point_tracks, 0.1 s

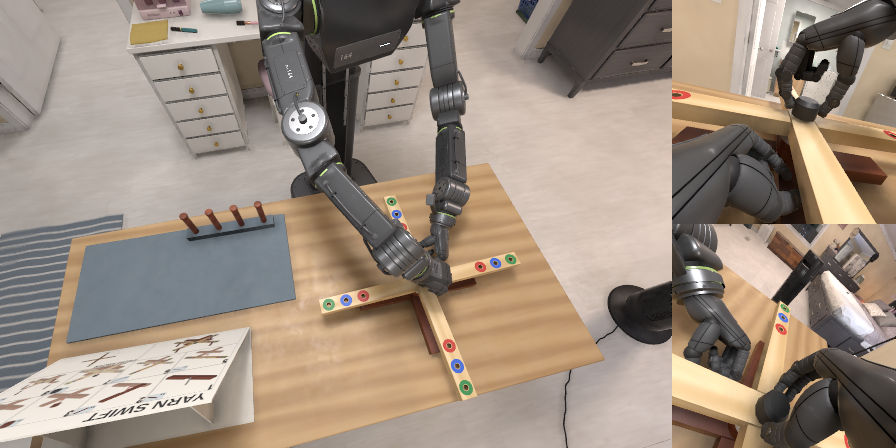R 203 126 699, -2 48 88, 100 6 -1, 29, tips 13 18 105, 20 60 105, 5 60 105, -9 34 55, -18 33 50. L 201 101 789, -73 61 31, -46 -78 43, 5, tips 13 -26 104, 13 -52 105, 5 -37 62, -8 -34 55, -18 -33 50. Base. Camera 767, 1 -48 -88
0: (442.1, 258.8, 0.594)
1: (414.1, 278.5, 0.699)
2: (435.8, 279.7, 0.699)
3: (0.013, 0.018, 0.105)
4: (0.020, 0.060, 0.105)
5: (0.005, 0.060, 0.105)
6: (-0.009, 0.034, 0.055)
7: (-0.018, 0.033, 0.050)
10: (454.4, 234.6, 0.752)
11: (411.3, 258.6, 0.794)
12: (417.1, 266.9, 0.783)
13: (0.013, -0.026, 0.104)
14: (0.013, -0.052, 0.105)
15: (0.005, -0.037, 0.062)
16: (-0.008, -0.034, 0.055)
17: (-0.018, -0.033, 0.050)
base: (0.000, 0.000, 0.000)

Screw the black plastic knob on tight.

0: (441.1, 258.2, 0.595)
1: (414.2, 275.2, 0.704)
2: (434.6, 282.5, 0.697)
3: (0.013, 0.017, 0.105)
4: (0.021, 0.060, 0.105)
5: (0.005, 0.056, 0.106)
10: (453.5, 235.3, 0.755)
11: (410.5, 258.9, 0.798)
12: (416.4, 267.5, 0.787)
13: (0.007, -0.026, 0.104)
14: (0.012, -0.053, 0.106)
16: (-0.008, -0.034, 0.056)
